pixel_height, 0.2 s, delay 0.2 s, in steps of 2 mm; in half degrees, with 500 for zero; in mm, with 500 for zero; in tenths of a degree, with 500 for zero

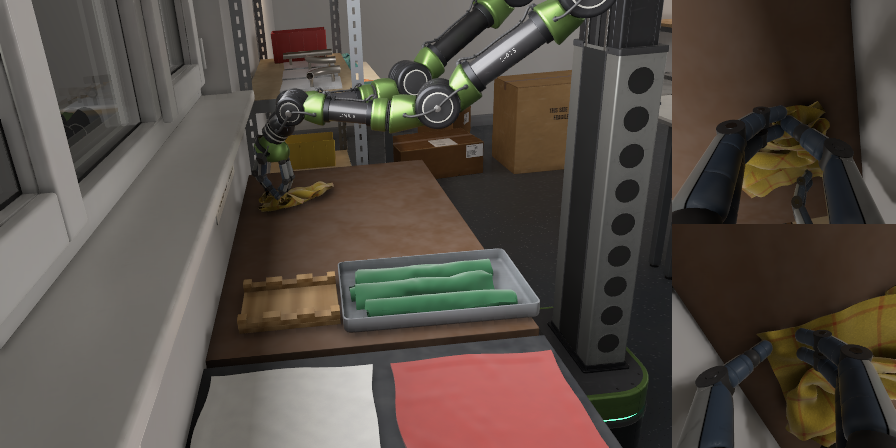R -218 547 1604, 0 100 -1, 99 0 -14, 25, tips 0 -22 145, 12 21 146, -12 21 146. L -191 511 1443, 0 100 0, -93 0 36, 0, tips 0 5 145, 12 -6 147, -12 -6 145. Base. Camera 1370, -3 39 92, 100 7 0

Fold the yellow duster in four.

R274188406500500500501t500500500i500500500m500500500 L276191429500500500500t500472481i500524487m500520489 B500500500
